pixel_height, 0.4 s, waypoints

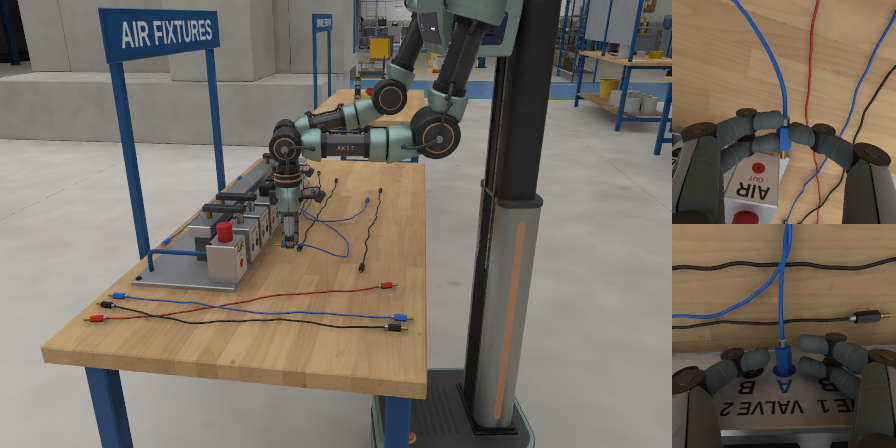R -148 547 1532, 1 100 0, -15 0 -99, 23, tips 0 -21 129, 12 19 130, -12 20 131. L -109 488 1109, 0 100 0, 7 0 -100, 4, tips 0 12 130, 12 -9 131, -12 -11 131. Base. Camera 584, 0 37 93, 100 1 0

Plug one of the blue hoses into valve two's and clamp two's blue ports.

R293190090500500500499t500501500i500500500m500500500 L289244095500500500496t500476477i500520486m500522485
